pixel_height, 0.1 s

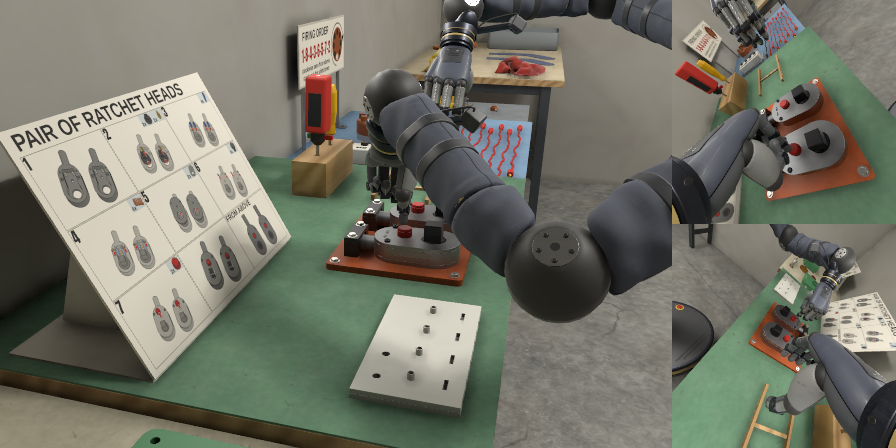R 215 268 1174, 0 100 0, -33 0 -95, 68, tips 15 5 124, 21 88 126, 4 88 125, -12 88 122, -27 91 109. L 98 349 916, 0 100 0, -12 0 -99, 0, tips 21 -44 80, 17 -52 126, 6 -43 75, -10 -40 67, -22 -39 60. Base. Camera 422, 0 37 93, 100 0 0

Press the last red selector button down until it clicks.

R454123154500500500501t500500500i500500500m500500500r500500500l500501500 L401212079500500500500t500500500i501503499m500500500r500500500l501500500 B500500500
